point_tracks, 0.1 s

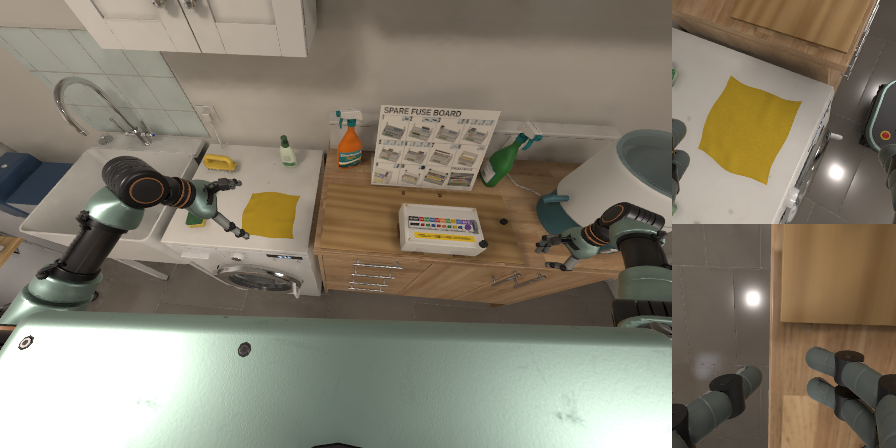R 685 106 728, 0 48 88, 0 -88 48, 30, tips 0 -24 145, 12 23 147, -12 23 146. L -259 -40 598, 33 13 93, 29 93 -24, 126, tips 0 75 145, 12 -74 147, -12 -74 147. Base. Camera 760, 0 -49 -87
0: (581.5, 240.4, 0.622)
1: (549.3, 263.1, 0.716)
2: (542.3, 248.7, 0.740)
3: (0.000, -0.024, 0.145)
4: (0.012, 0.023, 0.147)
5: (-0.012, 0.023, 0.146)
10: (197.2, 197.2, 0.486)
11: (243.3, 233.7, 0.581)
12: (232.9, 183.8, 0.615)
13: (0.000, 0.075, 0.145)
14: (0.012, -0.074, 0.147)
15: (-0.012, -0.074, 0.147)
base: (0.000, 0.000, 0.000)

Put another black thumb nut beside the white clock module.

0: (582.0, 240.8, 0.621)
1: (549.7, 263.5, 0.714)
2: (542.6, 249.0, 0.738)
3: (0.000, -0.024, 0.146)
10: (196.7, 197.8, 0.485)
11: (243.0, 234.2, 0.580)
12: (232.6, 184.1, 0.614)
base: (0.006, 0.000, 0.008)
